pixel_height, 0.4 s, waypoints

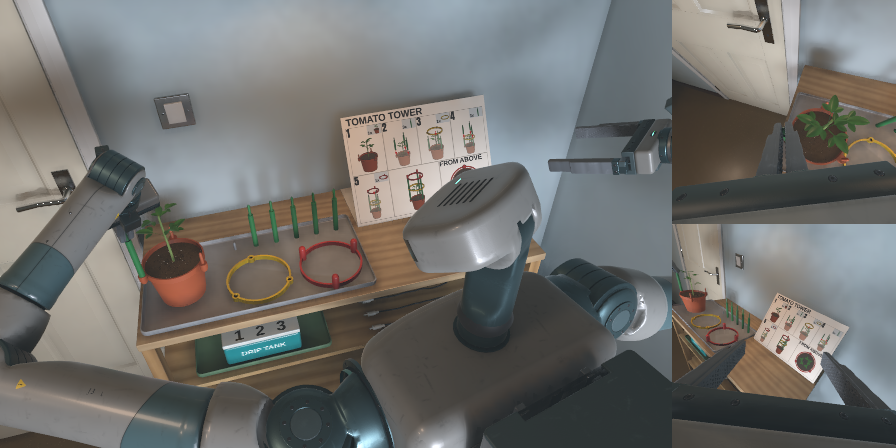R 453 538 877, -69 37 62, 64 -8 76, 128. L -472 644 783, -36 83 43, 76 0 65, 6. Base. Camera 881, -3 63 77, 100 5 0

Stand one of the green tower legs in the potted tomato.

R568147343500500500500 L124233236500500500514 B500500500
